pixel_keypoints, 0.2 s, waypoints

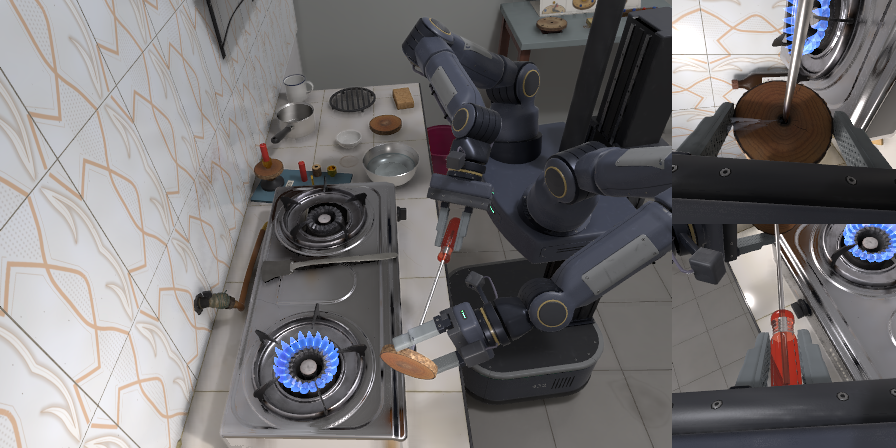R 211 35 892, -21 97 7, -90 -22 37, 25. L 125 218 779, -88 42 21, 45 63 63, 92. Base. Camera 932, -11 -72 -69

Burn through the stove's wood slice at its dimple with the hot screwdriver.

R625434499616529504605525494 L644654502585715499563672507 B501500500
